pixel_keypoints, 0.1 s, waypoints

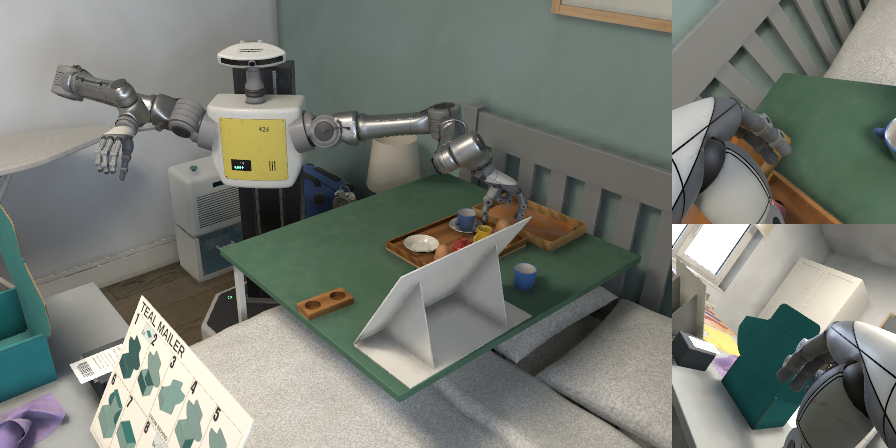R -607 -144 1820, -6 99 -13, -11 -14 -98, 69, tips 12 8 134, 25 94 136, 7 93 135, -11 94 131. L 460 -20 1815, 1 88 48, -99 8 -14, 75, tips 11 -5 134, 26 -96 136, 7 -97 136, -11 -44 71. Base. Camera 978, -1 -88 -47

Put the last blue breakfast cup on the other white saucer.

R286359500289426500275416500t500500500i500500500m500500500r500500500 L674437489653497492684496485t500500500i500500500m500500500r500500500 B500500500
